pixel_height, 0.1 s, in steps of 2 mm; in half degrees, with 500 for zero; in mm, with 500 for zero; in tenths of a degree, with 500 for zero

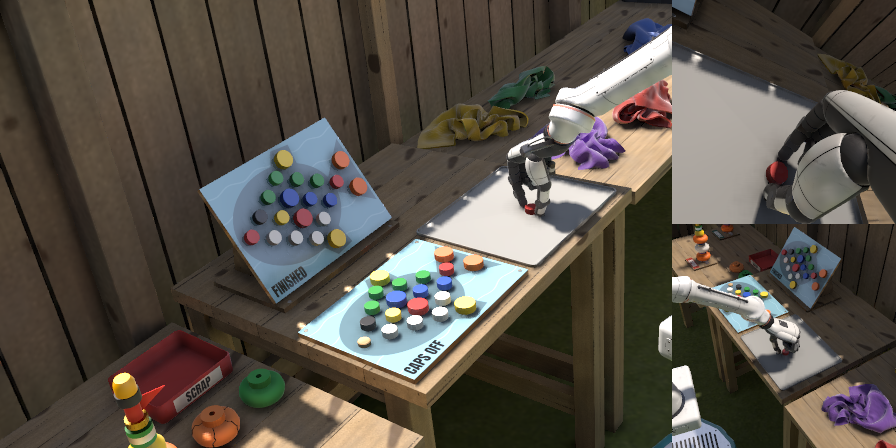R 298 919 1669, 0 100 0, -43 0 90, 21, tips 21 37 177, 22 96 178, 9 61 105, -14 57 94, -31 56 85. Base. Camera 1764, -8 47 88, 99 16 0

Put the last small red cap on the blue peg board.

R530203422500500500499t501502500i500497500m500500500r500500500l500500500 B500500500
